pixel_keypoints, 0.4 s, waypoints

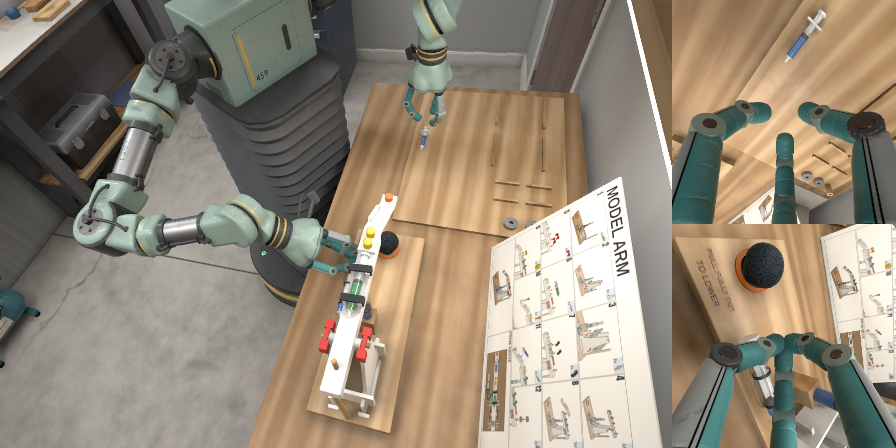R 32 67 812, 85 31 43, 30 39 -87, 0, tips 0 -8 146, 6 4 147, -7 3 147. L 219 -258 949, 14 58 80, 62 -69 39, 28, tips 0 23 146, 19 -11 146, -19 -10 146. Base. Camera 799, -13 -58 -81

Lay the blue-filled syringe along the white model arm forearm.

R463521500t500504498i496498497m505497497 L591293602596343591582360594t500501500i502499500m498499500 B500499500
